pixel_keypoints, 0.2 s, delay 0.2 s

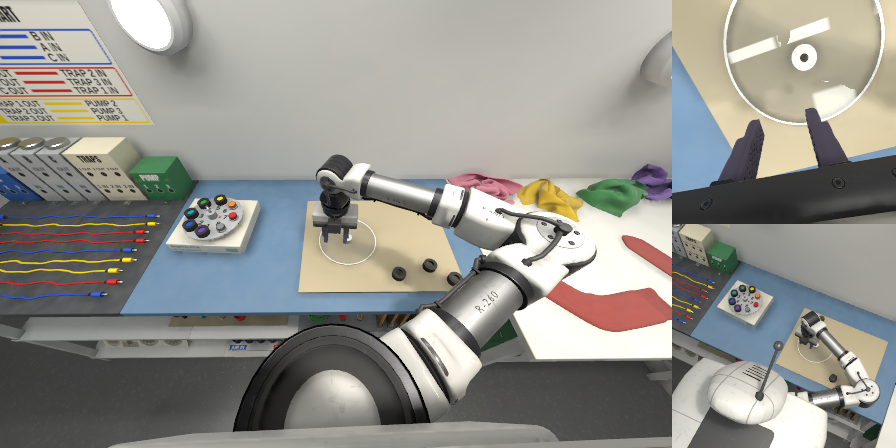R -1 40 644, 0 65 76, 100 6 -5, 43. Base. Head -2 50. Camera 601, 0 -64 -76

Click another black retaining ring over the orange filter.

R538499462521541466544541469 B500500500 E500500
